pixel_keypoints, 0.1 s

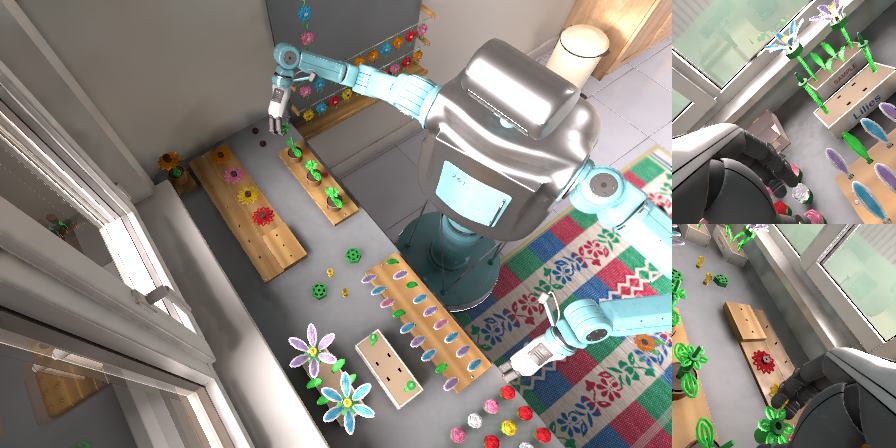R -171 -320 1364, 4 47 88, -43 80 -41, 35, tips 15 21 124, 24 71 125, 7 71 125. L 422 334 990, 3 47 88, 79 -55 26, 28, tips 15 -25 124, 24 -68 126, 6 -68 125. Base. Camera 1248, -3 -47 -88

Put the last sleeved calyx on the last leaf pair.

R442314504450347501444360506t500506499i500498500m500497499 L694693500681699499669716501t500501500i500500500m500500500 B500500500
